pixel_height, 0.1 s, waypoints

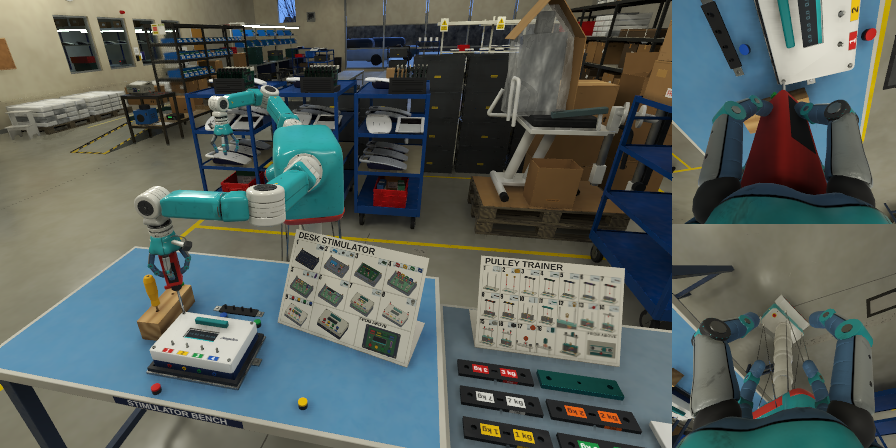R -536 478 1739, 1 100 0, 99 -1 15, 72, tips 0 -43 123, 43 0 123, 0 43 123, -43 0 123. L -474 581 865, -1 100 1, 32 1 -95, 35, tips 0 24 121, 24 0 121, 0 -25 122, -24 0 122. Base. Camera 800, -1 45 89, 100 2 0

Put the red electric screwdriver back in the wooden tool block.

R225149322499500500499t500500499i500500499m500502500r500500500 L170269225500500500485t500470480i460503468m498540471r542503465 B501500501
